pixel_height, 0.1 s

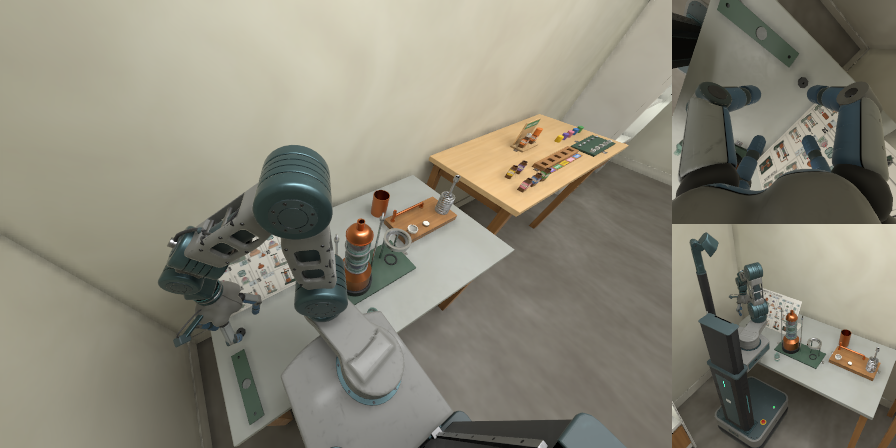R -279 634 218, 1 100 1, -40 -1 92, 87, tips 0 -53 158, 53 0 157, 0 53 157, -53 0 157. Base. Camera 837, 0 75 67, 100 0 0

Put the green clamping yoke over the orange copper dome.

R229337171499521501501t500499500i499500500m500499500r501500500 B500500500
